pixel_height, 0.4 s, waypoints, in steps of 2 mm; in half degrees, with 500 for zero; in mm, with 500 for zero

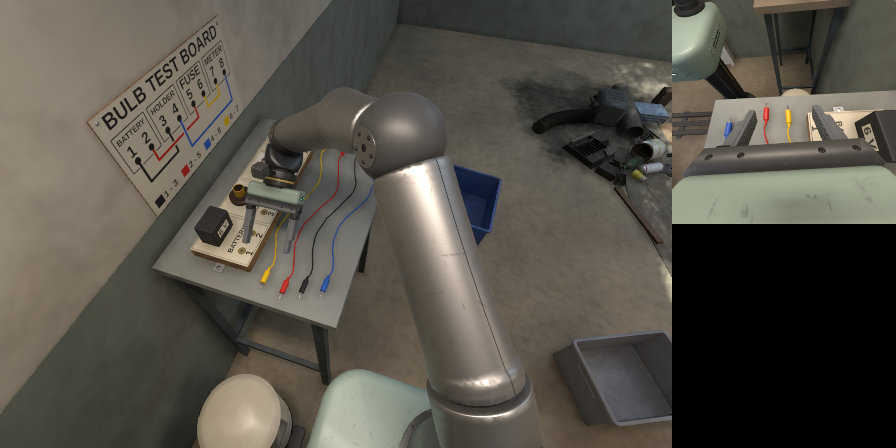R -146 582 368, -21 64 -73, -96 0 28, 80. Camera 1504, 0 81 58, 100 0 0

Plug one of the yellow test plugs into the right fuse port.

R265272418500501499449
